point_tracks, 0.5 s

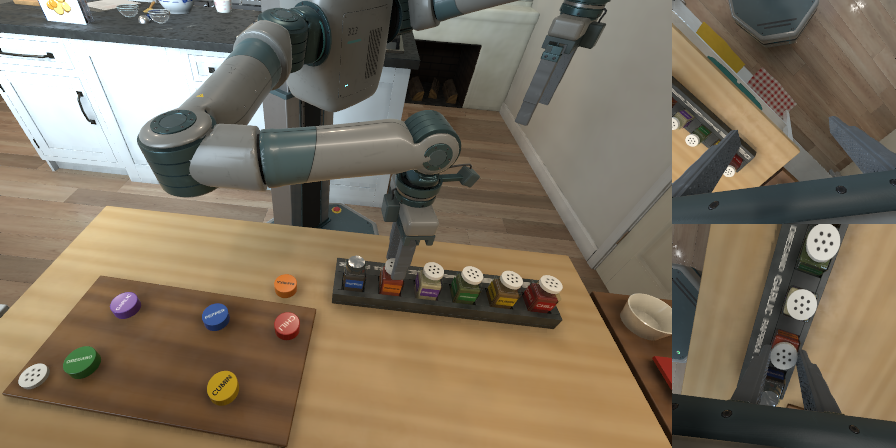R 115 76 643, -5 73 68, 7 68 -73, 37. L 408 -240 691, -5 73 68, 65 -49 57, 128. Base. Camera 593, 5 -73 -68
0: (407.6, 216.0, 0.561)
1: (392.1, 251.6, 0.664)
2: (398.0, 274.7, 0.622)
10: (564.3, 42.2, 0.609)
11: (544.6, 96.2, 0.733)
12: (521.9, 117.4, 0.648)
base: (0.000, 0.000, 0.000)

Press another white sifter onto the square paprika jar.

0: (407.8, 216.4, 0.561)
1: (391.5, 249.0, 0.669)
2: (399.0, 278.2, 0.617)
10: (564.4, 42.3, 0.609)
11: (544.7, 96.4, 0.733)
12: (522.0, 117.6, 0.648)
